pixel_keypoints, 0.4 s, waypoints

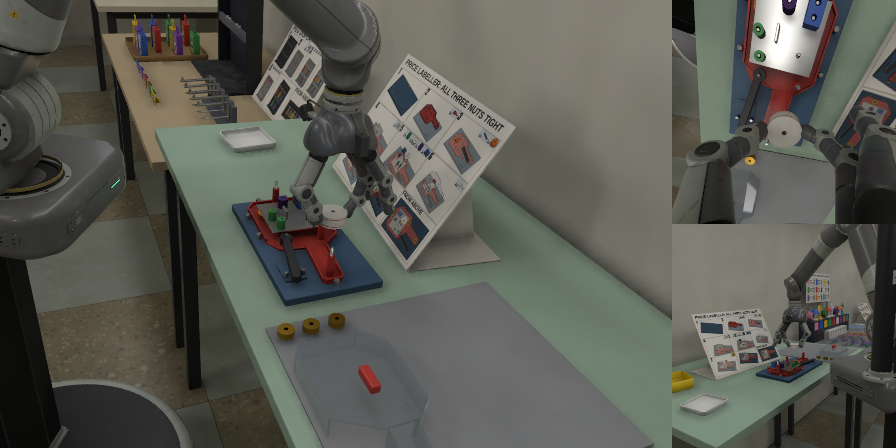R -5 -25 980, -8 86 51, 83 -22 52, 40, tips 0 -33 175, 30 94 177, 0 31 178, -30 95 176. Base. Camera 1450, 9 -86 -51

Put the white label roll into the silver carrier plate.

R480352578468454573482440574t500508498i500500500m500486497r500500500 B500500500
